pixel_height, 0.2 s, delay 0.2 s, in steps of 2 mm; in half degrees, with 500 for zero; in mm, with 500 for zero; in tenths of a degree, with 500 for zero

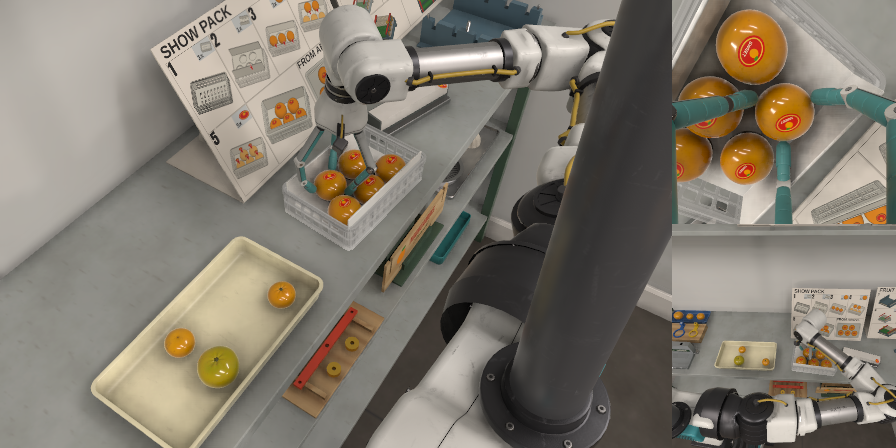R -1 743 734, -9 99 6, -85 -11 52, 58, tips 0 -35 199, 31 17 200, -31 17 199. Base. Camera 1628, 1 76 65, 100 -1 0

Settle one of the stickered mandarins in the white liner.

R330180442500526500501t500500500i500500500m500501500 B500500500
